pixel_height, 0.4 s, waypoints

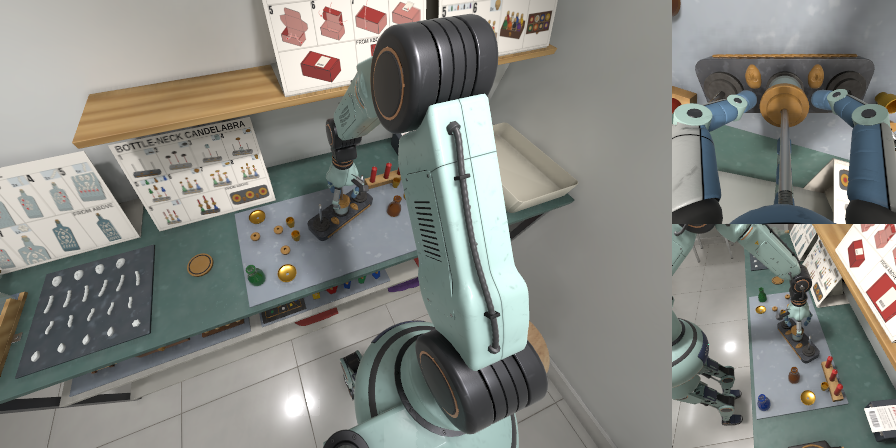R 19 631 517, 0 100 0, -98 0 -20, 65, tips 0 -40 146, 35 20 147, -35 21 147. Base. Head -20 57. Camera 746, 0 84 54, 100 0 0

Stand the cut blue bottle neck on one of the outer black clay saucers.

R342194124500500500501t500499500i500500500m500500500
